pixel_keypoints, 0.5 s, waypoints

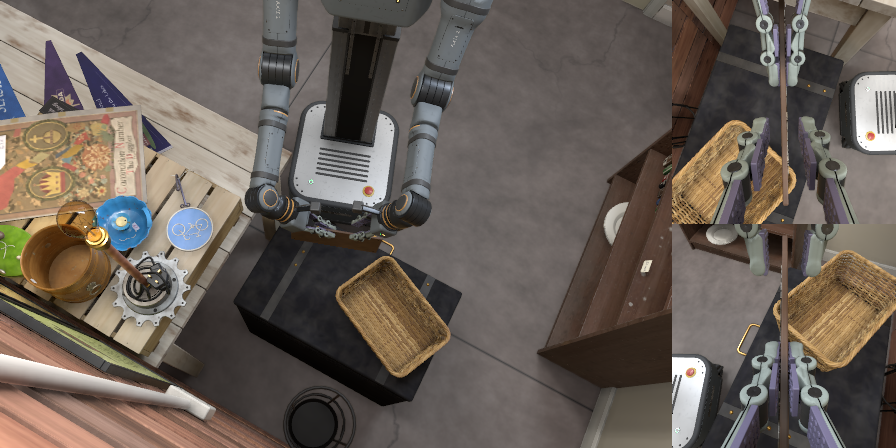R -20 18 1540, 70 35 63, -15 93 -34, 5. L 56 15 1495, -52 21 83, 15 -93 33, 26. Camera 2359, 6 -33 -94

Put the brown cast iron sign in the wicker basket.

R457484499491503498491512499 L532499536508501533505524533
